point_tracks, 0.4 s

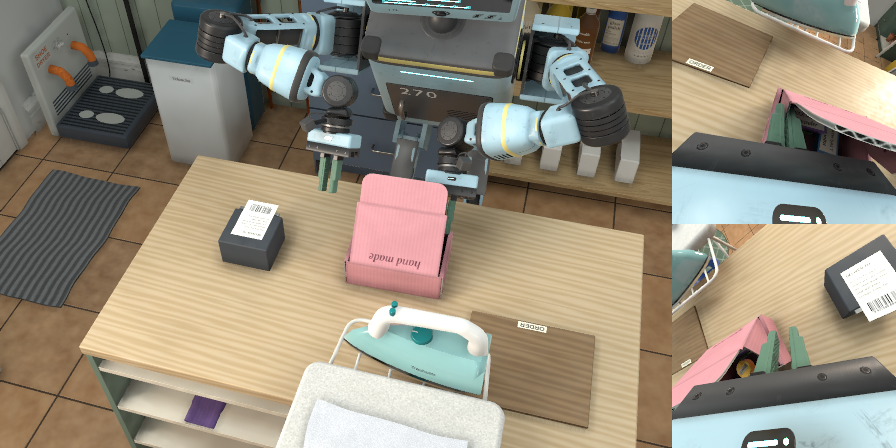R -18 -82 1684, -13 97 19, -84 -21 50, 16. L 234 10 1655, -15 99 -8, -98 -14 10, 2. Base. Camera 1363, -4 -68 -73
0: (334.1, 131.1, 1.662)
1: (333.8, 187.0, 1.675)
2: (320.3, 184.0, 1.693)
10: (451.1, 173.3, 1.664)
11: (438.3, 227.0, 1.656)
12: (448.5, 228.5, 1.654)
base: (0.000, 0.000, 0.000)

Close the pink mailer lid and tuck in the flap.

0: (321.4, 149.5, 1.615)
1: (322.3, 205.5, 1.646)
2: (311.4, 200.6, 1.669)
10: (451.2, 174.5, 1.664)
11: (439.3, 228.5, 1.658)
12: (448.6, 229.8, 1.656)
